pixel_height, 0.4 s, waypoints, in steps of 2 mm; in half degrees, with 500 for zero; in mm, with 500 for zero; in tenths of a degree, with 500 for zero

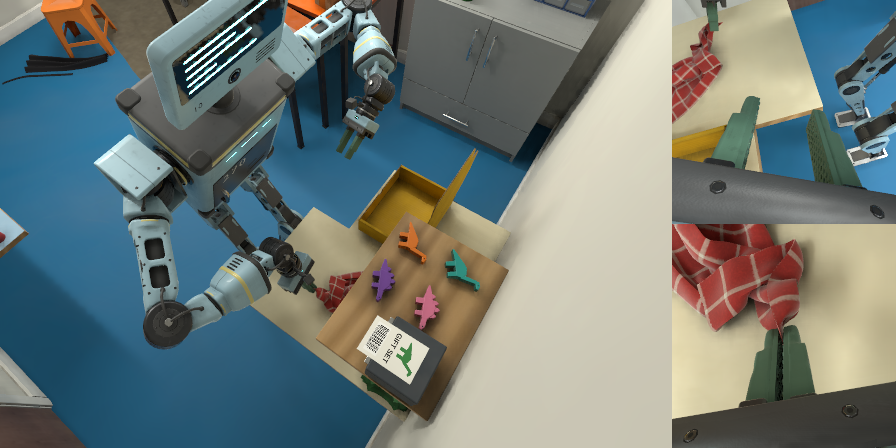R -111 1109 362, 37 91 -17, -45 1 -89, 2. L -5 937 739, -51 60 -62, -52 36 78, 40. Base. Camera 1936, -3 89 46, 100 3 0

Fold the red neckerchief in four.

R311287414500500500498 L344150503501500501500 B500500500
